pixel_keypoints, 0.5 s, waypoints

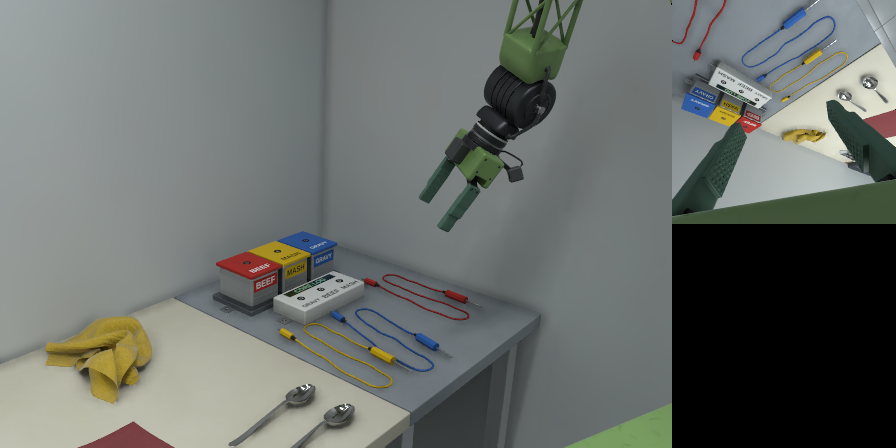R 177 -25 1252, -52 78 34, 21 50 -84, 93. Base. Camera 662, 3 -94 -34

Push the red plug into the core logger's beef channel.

R614427579576476582573510594 B500500500
